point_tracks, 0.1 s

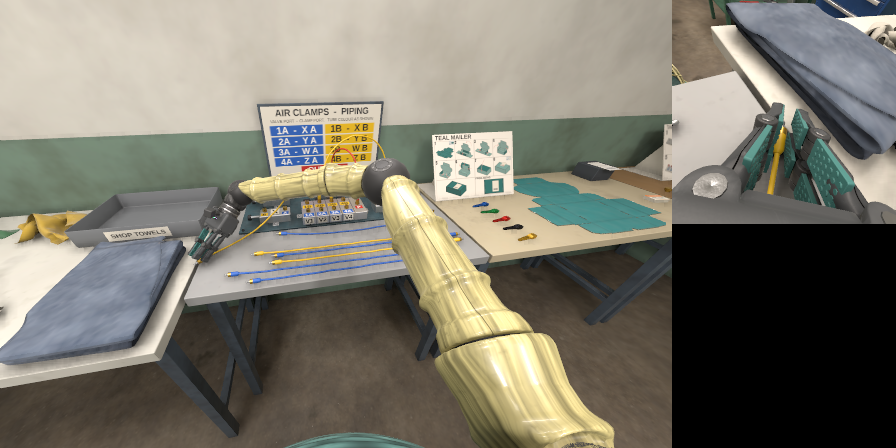R -424 93 701, -47 86 -21, -81 -33 49, 12. Base. Head -18 34. Camera 509, 0 -82 -57
0: (221.8, 220.1, 0.726)
1: (202.2, 254.8, 0.693)
2: (196.9, 250.8, 0.709)
base: (0.000, 0.000, 0.000)
head: (-0.321, 0.601)

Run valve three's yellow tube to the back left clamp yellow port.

0: (216.1, 210.1, 0.699)
1: (198.4, 246.2, 0.680)
2: (195.0, 243.8, 0.690)
base: (0.000, 0.000, -0.001)
